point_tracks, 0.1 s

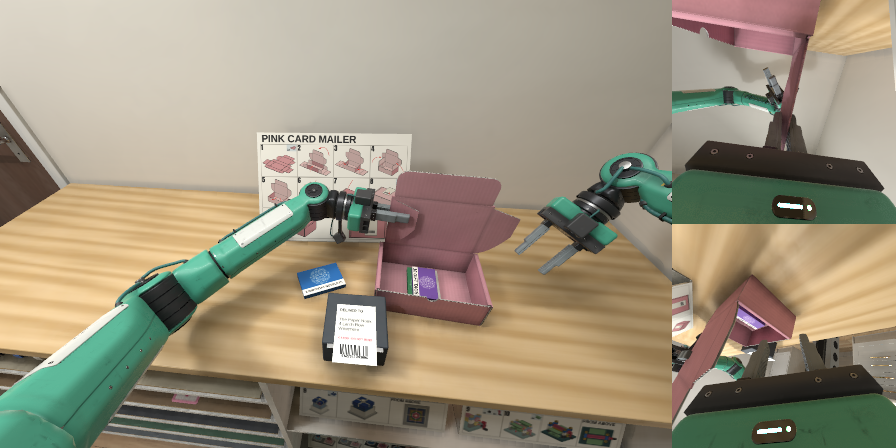R 403 71 561, -60 73 33, 68 68 -29, 45. L 154 -19 625, 98 16 -14, 21 -66 73, 8. Base. Camera 555, 0 -77 -64
0: (584.6, 214.0, 0.522)
1: (518.3, 246.5, 0.571)
2: (546.5, 269.3, 0.552)
10: (350.8, 206.5, 0.641)
11: (403.0, 210.9, 0.635)
12: (402.6, 218.6, 0.615)
base: (0.000, 0.000, 0.000)

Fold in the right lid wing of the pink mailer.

0: (587.1, 213.2, 0.537)
1: (519.5, 239.9, 0.581)
2: (545.1, 264.4, 0.559)
10: (351.0, 207.9, 0.643)
11: (402.8, 213.9, 0.636)
12: (402.5, 219.5, 0.621)
